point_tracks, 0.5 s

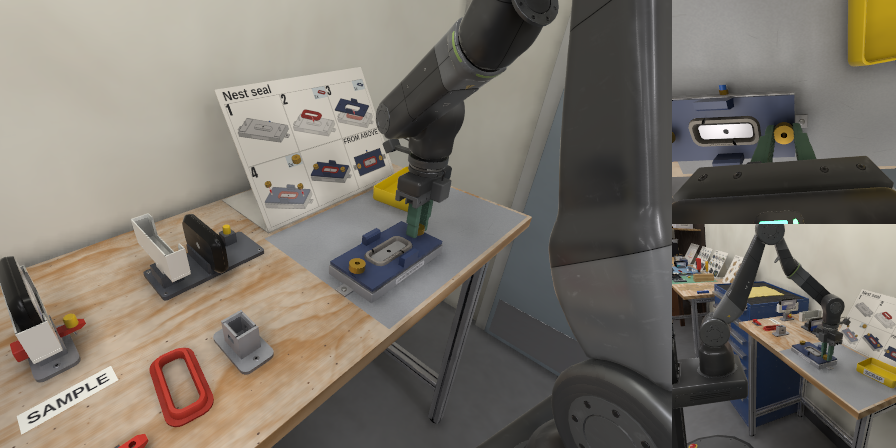R 160 7 742, -2 85 53, 69 -37 62, 25. Base. Camera 440, 2 -85 -53
0: (425.2, 170.2, 0.678)
1: (409.9, 230.7, 0.728)
2: (422.7, 222.0, 0.756)
base: (0.000, 0.000, 0.000)

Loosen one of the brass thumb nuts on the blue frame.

0: (425.5, 170.1, 0.677)
1: (419.4, 228.8, 0.734)
2: (413.5, 223.7, 0.749)
